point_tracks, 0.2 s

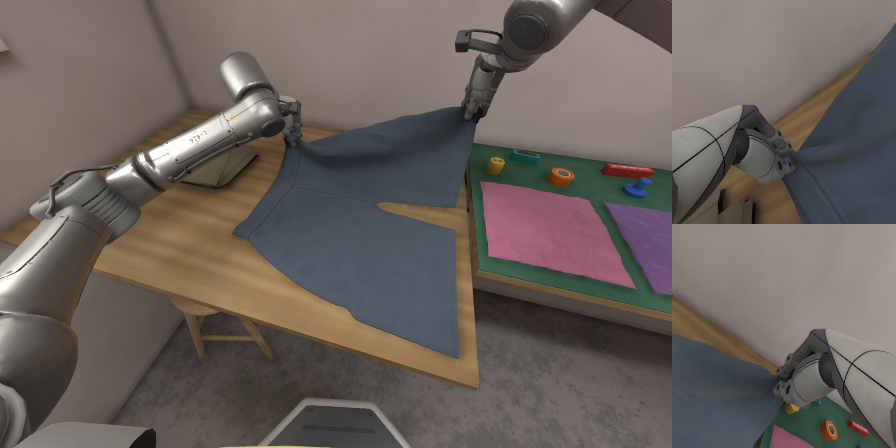R 281 -238 535, 4 56 83, 28 -80 53, 0, tips 17 41 134, 26 54 136, 6 54 136, -11 51 132. L -113 -231 693, 4 56 83, -28 80 -53, 1, tips 17 -39 135, 26 -55 136, 7 -56 137, -11 -52 132. Base. Head 3 48. Camera 1227, 0 -67 -74
0: (496.1, 45.1, 0.436)
1: (468.5, 112.6, 0.530)
2: (468.5, 107.2, 0.541)
3: (0.017, 0.041, 0.134)
4: (0.026, 0.054, 0.136)
5: (0.006, 0.054, 0.136)
6: (-0.011, 0.051, 0.132)
10: (284.7, 95.5, 0.593)
11: (292.3, 140.8, 0.687)
12: (295.0, 136.1, 0.698)
13: (0.017, -0.039, 0.135)
14: (0.026, -0.055, 0.136)
15: (0.007, -0.056, 0.137)
16: (-0.011, -0.052, 0.132)
base: (0.000, 0.000, 0.000)
head: (0.049, 0.830)

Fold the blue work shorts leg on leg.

0: (498.3, 43.5, 0.424)
1: (469.6, 112.6, 0.519)
2: (469.6, 107.0, 0.530)
3: (0.023, 0.085, 0.109)
4: (0.018, 0.027, 0.121)
5: (0.005, 0.040, 0.128)
10: (283.9, 95.1, 0.590)
11: (291.9, 140.4, 0.685)
12: (294.6, 135.8, 0.695)
13: (0.024, -0.086, 0.108)
14: (0.018, -0.027, 0.121)
15: (0.005, -0.040, 0.127)
16: (-0.011, -0.051, 0.132)
